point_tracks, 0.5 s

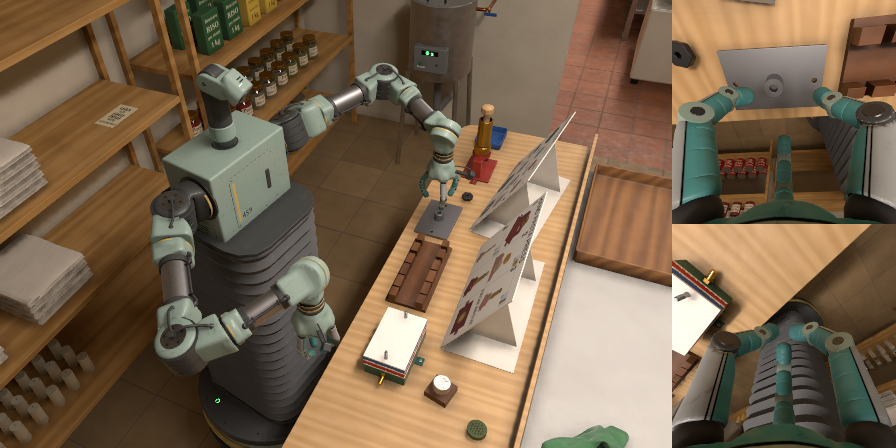R -45 285 1328, 5 74 67, -99 -7 15, 14, tips 0 -15 147, 13 8 147, -13 8 146. L 326 -85 1814, 5 74 67, 1 67 -74, 70, tips 0 43 147, 37 -22 147, -37 -21 147. Base. Camera 1278, -5 -74 -67
0: (311.1, 313.6, 1.248)
1: (322.5, 347.5, 1.325)
2: (308.2, 346.1, 1.330)
3: (0.000, -0.015, 0.147)
4: (0.013, 0.008, 0.147)
5: (-0.013, 0.008, 0.146)
10: (441.2, 165.3, 1.734)
11: (440.4, 205.4, 1.781)
12: (436.4, 187.3, 1.847)
13: (0.000, 0.043, 0.147)
14: (0.037, -0.022, 0.147)
15: (-0.037, -0.021, 0.147)
base: (0.000, 0.000, 0.000)

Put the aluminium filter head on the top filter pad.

0: (311.1, 313.6, 1.248)
1: (322.5, 347.6, 1.325)
2: (308.1, 346.1, 1.330)
3: (0.000, -0.014, 0.147)
10: (441.4, 170.0, 1.759)
11: (441.8, 209.3, 1.806)
12: (436.1, 191.3, 1.873)
14: (0.038, -0.022, 0.147)
15: (-0.038, -0.022, 0.147)
